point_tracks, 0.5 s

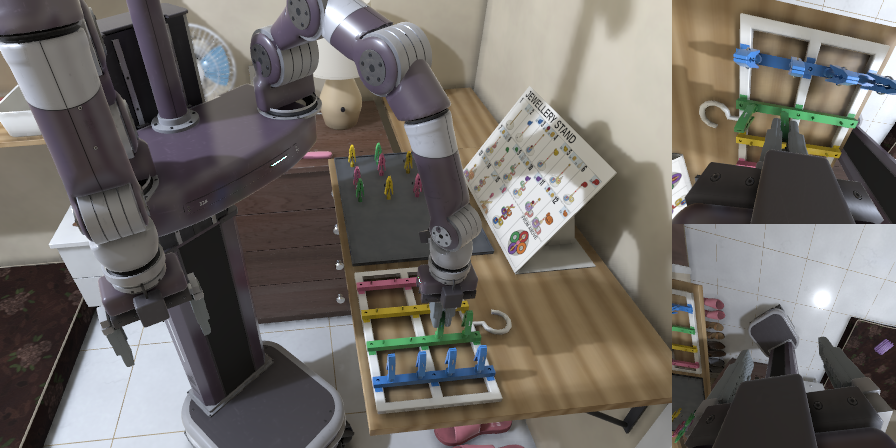R -234 157 659, 4 77 63, -88 32 -34, 94. L 198 176 902, 4 77 63, -100 8 -4, 11. Base. Camera 802, -3 -77 -63
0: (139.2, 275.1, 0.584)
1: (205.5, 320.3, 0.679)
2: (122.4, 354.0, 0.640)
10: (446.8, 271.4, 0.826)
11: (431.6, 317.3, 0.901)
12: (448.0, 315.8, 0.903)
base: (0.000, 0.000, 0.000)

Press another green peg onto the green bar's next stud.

0: (138.8, 274.7, 0.584)
1: (205.0, 319.9, 0.679)
2: (121.9, 353.5, 0.640)
10: (445.1, 277.0, 0.836)
11: (433.1, 321.6, 0.912)
12: (443.5, 320.7, 0.912)
